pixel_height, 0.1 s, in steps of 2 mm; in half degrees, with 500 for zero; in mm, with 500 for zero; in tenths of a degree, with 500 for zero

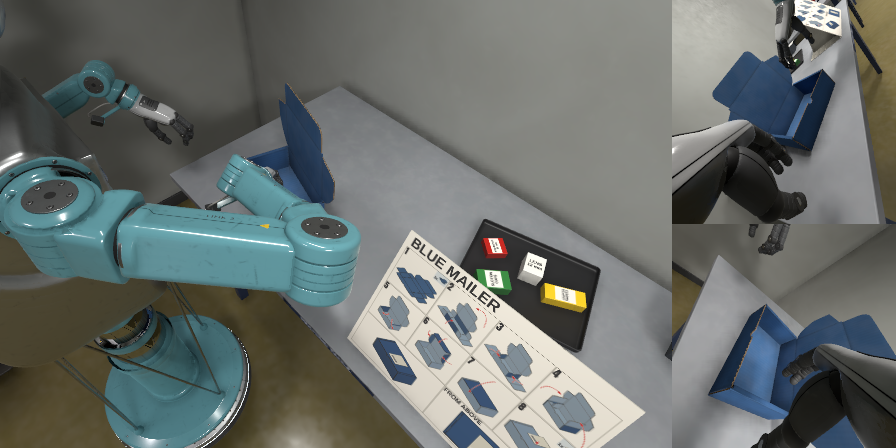R -130 691 599, 27 96 2, -9 1 100, 90, tips 15 -6 124, 21 100 125, 4 99 126. L -419 700 834, 15 98 12, -99 14 9, 36, tips 15 -21 124, 21 -73 126, 4 -72 125. Base. Camera 1622, 1 79 62, 100 -1 0

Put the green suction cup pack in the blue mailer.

R275204465500500500499t500500500i500500500m500500500 L176139461500500500501t500501500i500500500m500500500 B494468538
